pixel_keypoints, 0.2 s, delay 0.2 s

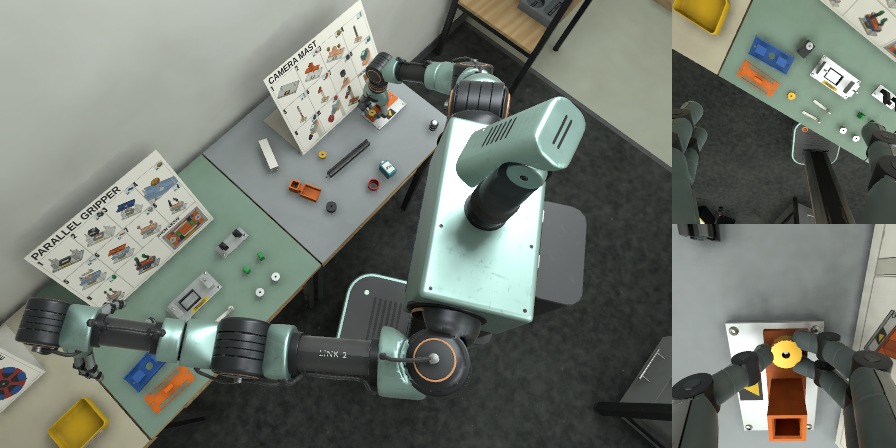R 125 -378 1626, -3 34 94, -76 -62 20, 13, tips 0 -16 144, 12 15 146, -12 13 145. L -472 237 989, -3 34 94, 23 -91 33, 126, tips 0 75 145, 12 -74 147, -12 -74 147. Base. Camera 1434, 3 -33 -94

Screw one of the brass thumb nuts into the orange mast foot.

R539302500538335501534330499t500519492i500485494m500485494 L245659500 B500500500
